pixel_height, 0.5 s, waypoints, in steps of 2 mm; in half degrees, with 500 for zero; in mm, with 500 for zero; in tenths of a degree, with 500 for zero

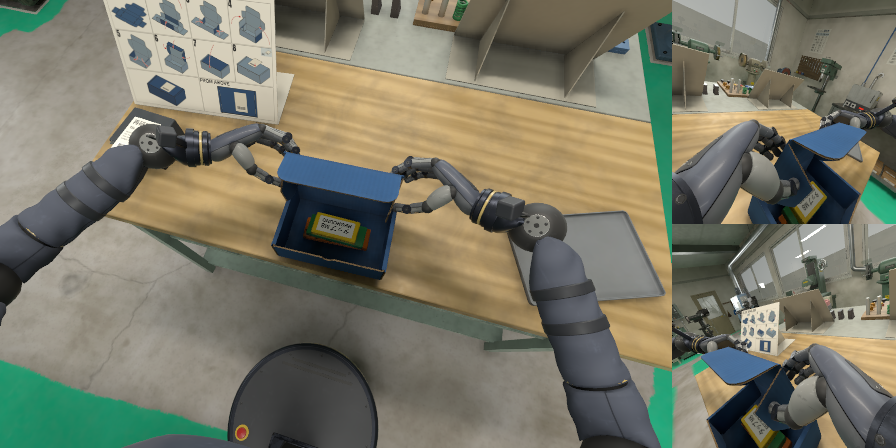R 106 494 271, -85 52 1, -11 -19 98, 41, tips 15 19 124, 21 75 125, 4 75 125, -12 75 122, -28 77 109. L -97 494 321, 76 52 -40, -55 19 -81, 41, tips 15 -19 125, 21 -75 125, 4 -75 125, -12 -76 122, -28 -77 110. Base. Camera 1527, -1 92 39, 100 1 0

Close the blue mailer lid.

R391212507540499491499t501500500i501499500r500500500l500500500 L282189506540500489499t501499499i500500500r500500500l500500500 B500500500
